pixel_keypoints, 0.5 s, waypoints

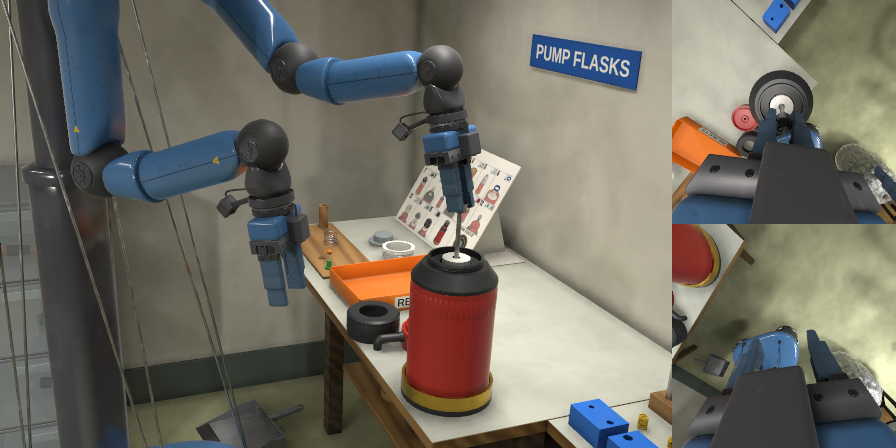R -74 99 1145, 14 95 27, -34 30 -89, 60. L 208 -36 1259, 18 97 17, -66 25 -71, 22. Base. Camera 735, 2 -94 -33

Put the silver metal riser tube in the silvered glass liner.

R438483500 L609426520616531526622526513 B500500500
